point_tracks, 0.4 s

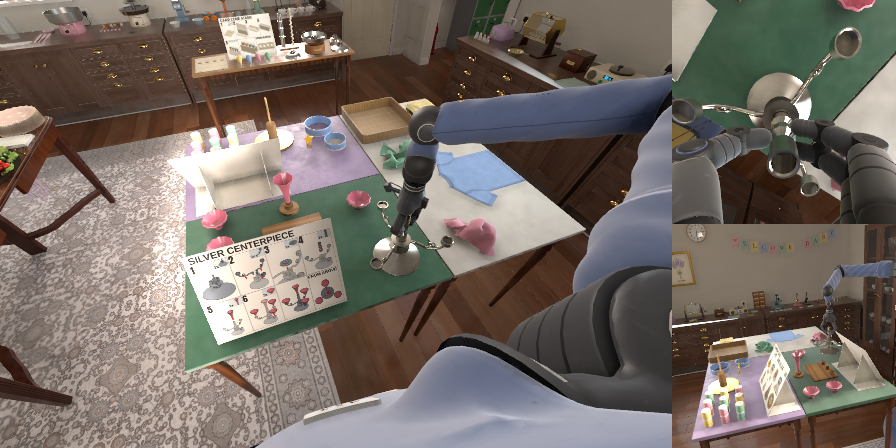R 225 5 906, 5 61 79, 58 -66 47, 21, tips 0 -26 159, 15 17 161, -15 18 161. Base. Head -24 49. Camera 874, -2 -65 -76
0: (409.2, 200.1, 0.811)
1: (400.3, 228.7, 0.897)
2: (406.0, 220.4, 0.916)
3: (0.000, -0.026, 0.159)
4: (0.015, 0.017, 0.161)
5: (-0.015, 0.018, 0.161)
base: (0.000, 0.000, 0.000)
head: (-0.418, 0.855)

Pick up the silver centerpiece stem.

0: (409.3, 200.9, 0.814)
1: (401.4, 227.8, 0.903)
2: (405.1, 222.5, 0.915)
3: (0.000, -0.008, 0.151)
4: (0.015, -0.002, 0.149)
5: (-0.015, 0.000, 0.149)
